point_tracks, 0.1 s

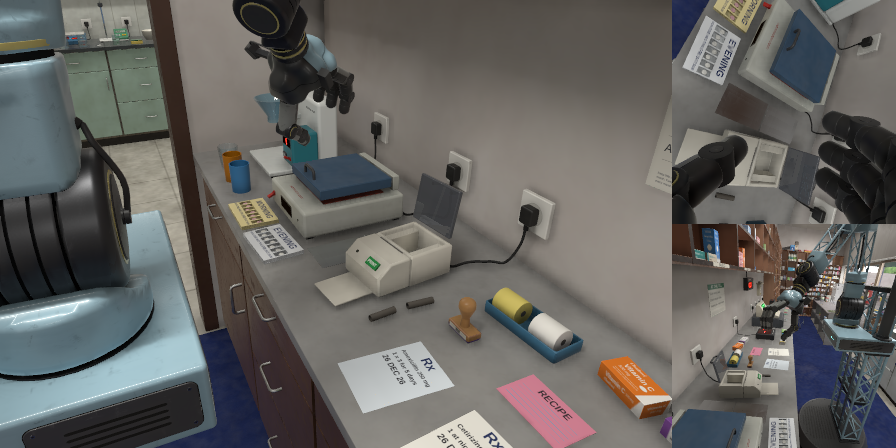R -36 -199 928, 19 40 90, 56 -80 23, 66, tips 0 -46 176, 30 43 178, 0 43 178, -30 43 178. Camera 613, -1 -89 -46
0: (298.9, 72.2, 0.820)
1: (302.3, 133.1, 0.918)
2: (328.8, 98.1, 0.938)
3: (0.000, -0.046, 0.176)
4: (0.030, 0.043, 0.178)
5: (0.000, 0.043, 0.178)
6: (-0.030, 0.043, 0.178)

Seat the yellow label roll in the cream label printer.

0: (326.8, 81.8, 0.829)
1: (331.0, 144.9, 0.919)
2: (351.0, 108.9, 0.947)
4: (0.030, 0.044, 0.178)
5: (0.000, 0.044, 0.178)
6: (-0.030, 0.044, 0.178)
